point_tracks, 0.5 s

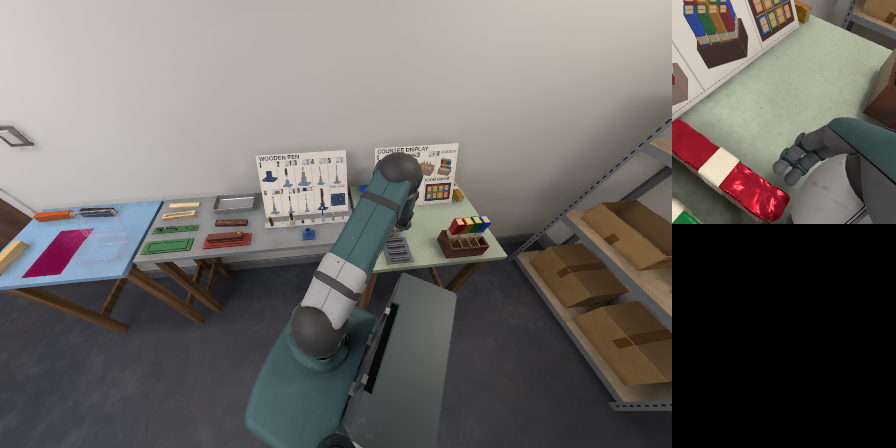R 261 19 1036, -39 33 86, 92 4 40, 48, tips 15 16 125, 24 78 125, 6 78 125. Base. Head -64 50. Camera 855, 0 -64 -77
0: (408.9, 218.0, 0.933)
1: (385.4, 226.8, 1.022)
2: (397.3, 227.3, 1.049)
3: (0.015, 0.016, 0.125)
4: (0.024, 0.078, 0.125)
5: (0.006, 0.078, 0.125)
base: (0.000, 0.000, 0.000)
head: (-1.117, 0.874)

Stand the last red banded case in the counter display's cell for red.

0: (406.7, 221.0, 0.950)
1: (383.8, 229.4, 1.040)
2: (395.7, 229.8, 1.067)
3: (0.015, 0.015, 0.125)
5: (0.007, 0.078, 0.125)
